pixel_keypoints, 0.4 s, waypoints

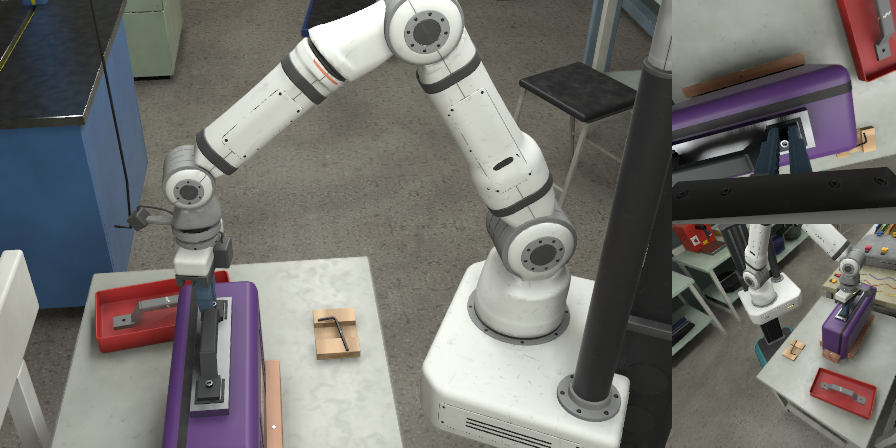R -196 117 1242, 2 81 59, 10 -59 80, 9. Base. Camera 1793, -2 -81 -59

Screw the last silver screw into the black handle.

R363518502369618504375605498 B500500500
